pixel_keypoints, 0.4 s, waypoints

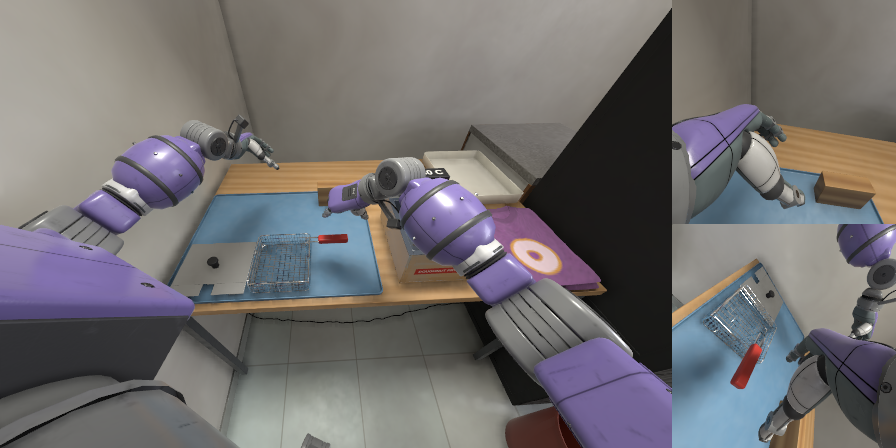R 24 -23 600, 6 28 96, -100 -5 8, 65, tips 15 -8 124, 16 102 125, 6 44 74, -10 40 66. L -197 -202 687, 60 30 74, 40 69 -60, 73, tips 15 -3 125, 21 -90 126, 4 -91 126, -13 -91 121. Base. Head 26 45. Camera 613, 0 -71 -71

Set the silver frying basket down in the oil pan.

R506460502522487502493484501t500500500i500499500m500500500 L399365503439411506433390498t500500500i500500500m500500500r500499500 B496456568
